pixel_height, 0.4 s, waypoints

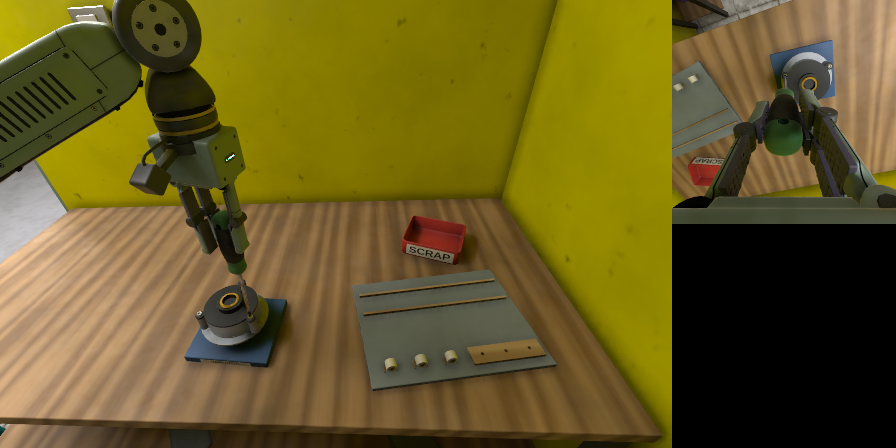R -166 262 347, 0 100 0, -94 0 33, 31. Base. Camera 511, -3 58 81, 100 6 0

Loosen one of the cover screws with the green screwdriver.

R225237245500426500491 B500500500
